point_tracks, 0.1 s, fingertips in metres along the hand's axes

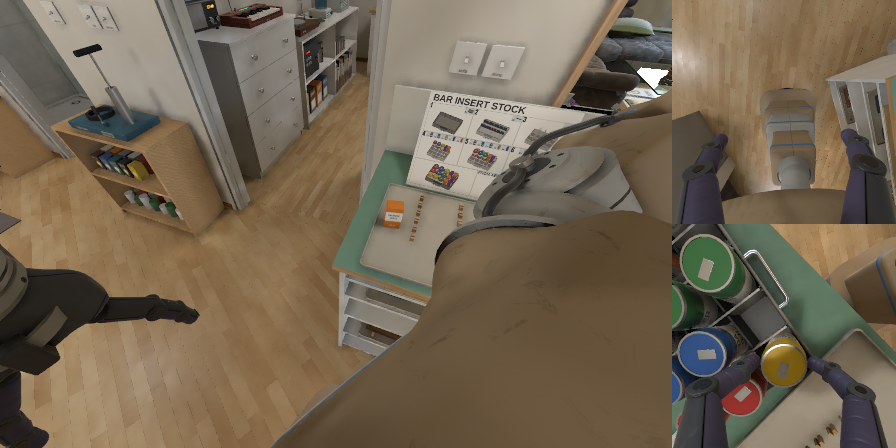R 501 92 621, 3 75 66, -95 23 -22, 53, tips 0 -35 146, 0 35 146. L -220 148 269, 0 67 74, 64 -57 51, 126, tips 0 75 146, 0 -74 147. Base. Head -50 48. Camera 609, 0 -67 -75
0: (578.1, 223.7, 0.542)
1: (560.7, 258.1, 0.629)
2: (536.6, 266.4, 0.612)
3 thumb: (0.000, -0.035, 0.146)
4 index: (0.000, 0.035, 0.146)
10: (11.4, 321.9, 0.180)
11: (185.5, 314.5, 0.307)
12: (30.1, 439.0, 0.232)
13 thumb: (0.000, 0.075, 0.146)
14 index: (0.000, -0.074, 0.147)
base: (0.000, 0.000, 0.000)
head: (-0.872, 0.838)

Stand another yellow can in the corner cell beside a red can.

0: (578.1, 223.7, 0.542)
1: (561.9, 257.6, 0.630)
2: (535.3, 266.7, 0.612)
3 thumb: (0.000, -0.039, 0.146)
4 index: (0.000, 0.038, 0.146)
10: (11.4, 321.8, 0.180)
11: (185.5, 314.5, 0.307)
12: (30.1, 438.9, 0.232)
